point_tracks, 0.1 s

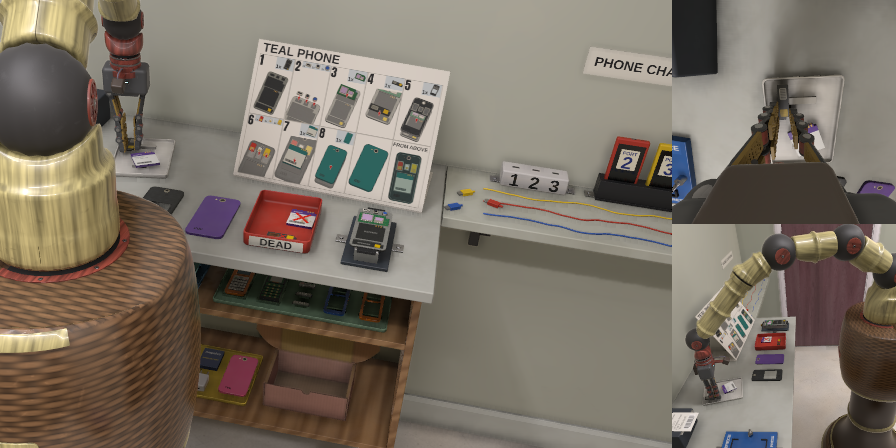R -460 -187 1714, -9 84 54, 99 4 11, 16. Base. Camera 831, 9 -84 -53
0: (126.3, 89.7, 1.649)
1: (121.0, 139.2, 1.712)
2: (137.6, 140.0, 1.716)
base: (0.000, 0.000, 0.000)

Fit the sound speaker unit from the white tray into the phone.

0: (131.1, 77.5, 1.624)
1: (126.9, 128.3, 1.687)
2: (140.8, 128.8, 1.691)
